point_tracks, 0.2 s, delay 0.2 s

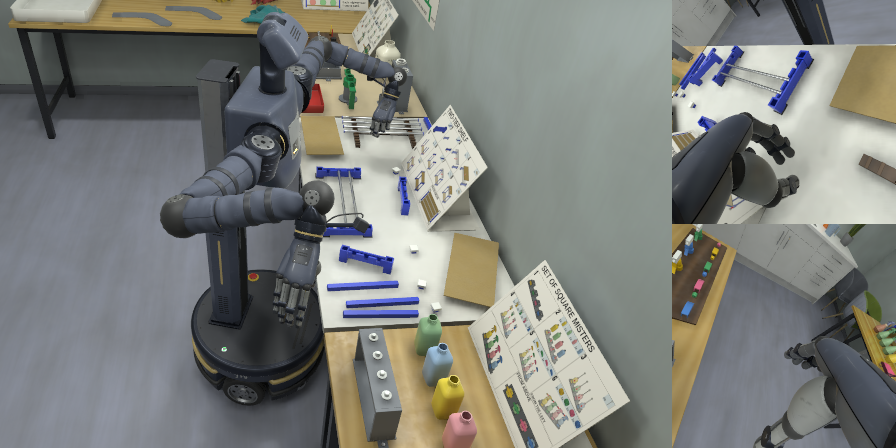R -67 164 1180, -8 77 64, -26 60 -76, 96, tips 15 -12 123, 21 106 124, 4 106 125, -13 107 122, -28 104 102. L 164 -366 2210, -4 68 73, 46 -64 62, 20, tips 14 -29 125, 24 -64 125, 6 -64 125, -10 -40 66, -21 -39 59. Base. Camera 1222, 8 -77 -63
0: (305.8, 259.4, 1.103)
1: (311.3, 282.0, 1.224)
2: (294.8, 321.0, 1.136)
3: (0.015, -0.012, 0.123)
4: (0.021, 0.106, 0.124)
5: (0.004, 0.106, 0.125)
6: (-0.013, 0.107, 0.122)
7: (-0.028, 0.104, 0.102)
10: (379.8, 105.0, 2.122)
11: (378.7, 127.6, 2.223)
12: (374.6, 133.1, 2.198)
13: (0.014, -0.029, 0.125)
14: (0.024, -0.064, 0.125)
15: (0.006, -0.064, 0.125)
16: (-0.010, -0.040, 0.066)
17: (-0.021, -0.039, 0.059)
base: (0.000, 0.000, 0.000)

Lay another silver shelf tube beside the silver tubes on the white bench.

0: (305.7, 259.3, 1.103)
1: (311.3, 281.9, 1.224)
2: (294.8, 320.9, 1.136)
10: (384.6, 97.4, 2.177)
11: (382.1, 119.1, 2.279)
12: (380.0, 125.0, 2.253)
13: (0.015, -0.029, 0.125)
16: (-0.010, -0.041, 0.066)
